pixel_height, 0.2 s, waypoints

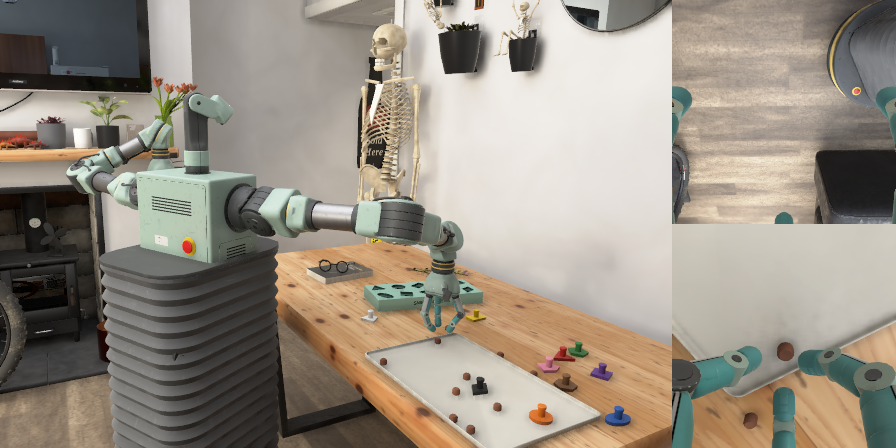R 284 552 1335, 0 100 0, -84 0 54, 31, tips 0 -28 146, 18 10 146, -19 11 146. L -606 322 1869, 0 100 0, 84 0 -55, 142, tips 0 82 147, 71 -41 147, -71 -41 147. Base. Camera 609, 0 21 98, 100 -2 0

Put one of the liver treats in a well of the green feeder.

R439325055500498500491t500506498i495497497m506497497 L162200287 B500500500
